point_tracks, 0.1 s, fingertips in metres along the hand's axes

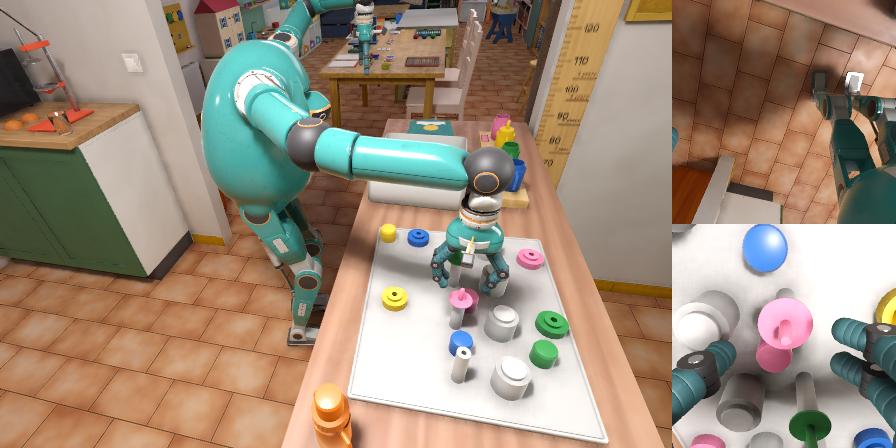R 241 107 679, 7 79 61, -92 -18 34, 57, tips 0 -38 145, 12 36 146, -12 36 146. L 112 -606 1395, 6 79 60, 2 60 -80, 126, tips 0 75 145, 12 -74 147, -12 -74 147. Base. Camera 1475, -6 -79 -61
0: (474.2, 230.6, 0.606)
1: (485.9, 285.3, 0.666)
2: (442.6, 275.9, 0.692)
3 thumb: (0.000, -0.038, 0.145)
4 index: (0.012, 0.036, 0.146)
5 middle: (-0.012, 0.036, 0.146)
10: (363.8, 30.4, 1.323)
11: (365.9, 70.4, 1.337)
12: (362.8, 60.5, 1.454)
13 thumb: (0.000, 0.075, 0.145)
14 index: (0.012, -0.074, 0.147)
15 middle: (-0.012, -0.074, 0.147)
base: (0.000, 0.000, 0.000)

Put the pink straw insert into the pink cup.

0: (474.0, 231.1, 0.606)
1: (485.9, 285.9, 0.666)
2: (442.4, 276.3, 0.692)
4 index: (0.012, 0.037, 0.146)
10: (363.8, 30.5, 1.323)
11: (365.9, 70.4, 1.337)
12: (362.8, 60.6, 1.454)
